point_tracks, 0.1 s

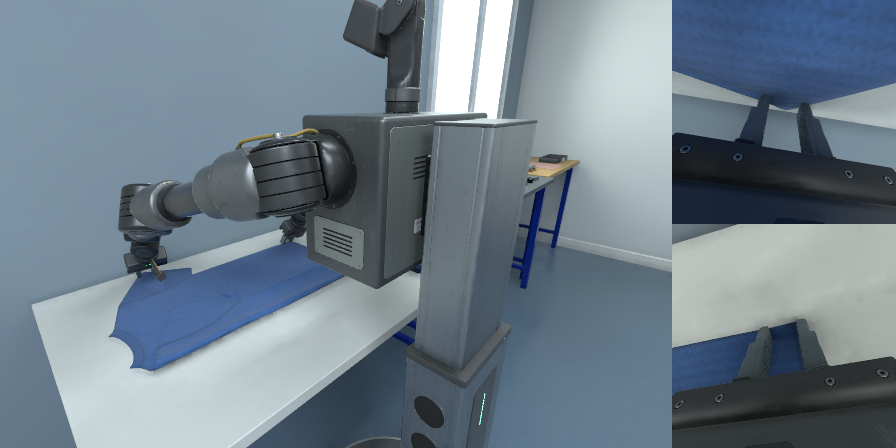R -199 64 1392, -44 60 67, 70 -24 68, 30. L -623 158 1129, -41 51 75, -79 20 -57, 32. Base. Camera 531, -1 -95 -33
0: (296.8, 220.9, 1.312)
1: (281.0, 240.5, 1.375)
2: (290.8, 237.2, 1.409)
10: (145.0, 254.7, 1.039)
11: (136.3, 273.3, 1.114)
12: (153.9, 268.8, 1.144)
base: (0.000, 0.000, 0.000)

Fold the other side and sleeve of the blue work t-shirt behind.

0: (296.2, 221.3, 1.312)
1: (281.1, 241.0, 1.377)
2: (290.1, 237.9, 1.408)
10: (144.9, 255.2, 1.039)
11: (137.1, 273.7, 1.116)
12: (153.3, 269.5, 1.143)
